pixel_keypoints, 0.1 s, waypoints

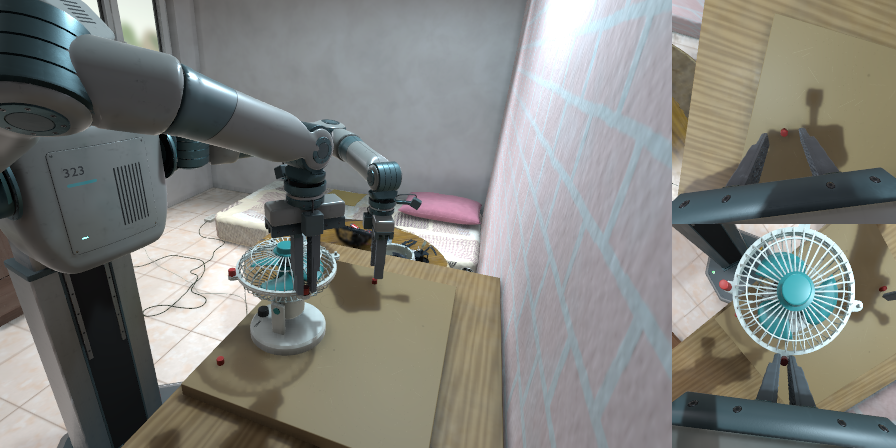R -56 113 704, -3 91 41, 91 -14 38, 14. L 111 119 1041, -3 91 41, 5 41 -91, 56. Base. Camera 611, 3 -91 -41

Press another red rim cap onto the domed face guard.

R469512508463600511473597504 L543504500 B500500500
